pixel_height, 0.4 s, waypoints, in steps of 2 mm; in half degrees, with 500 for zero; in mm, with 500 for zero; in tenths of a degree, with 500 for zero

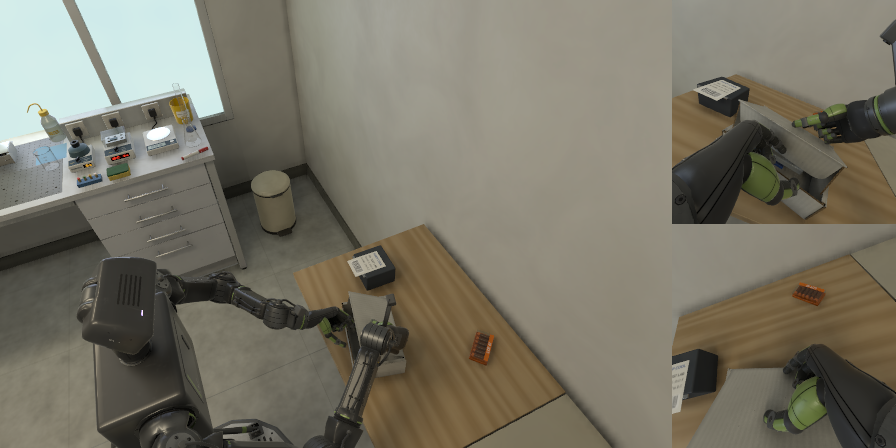R 85 1127 676, -30 68 67, 89 46 -6, 41, tips 17 8 124, 15 83 125, 6 44 74, -10 40 66, -21 39 60. L -27 1130 649, 66 58 -48, -58 -1 -81, 25, tips 15 -19 125, 15 -76 126, 6 -44 74, -10 -40 66, -21 -39 59. Base. Camera 2106, -4 71 70, 100 5 0

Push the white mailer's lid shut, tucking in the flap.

R382329481504501467497t496503500i500501500m500500499r500500499l500500500 L338337485500501500501t500500500i500497500m500500500r500500500l500500500 B500500500
